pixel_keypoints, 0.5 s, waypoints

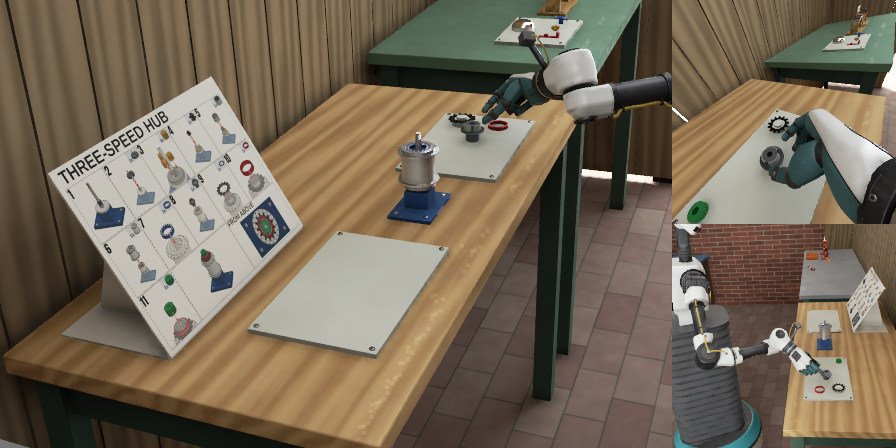R 308 -226 1895, -70 59 41, 13 -45 88, 27, tips 15 18 125, 15 77 126, 7 44 74, -10 40 66, -21 39 60. Base. Camera 735, -6 -89 -45

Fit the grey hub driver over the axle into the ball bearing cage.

R681291507637356505636342508t500500500i500500500m499500500r500500500l500500500 B500500500
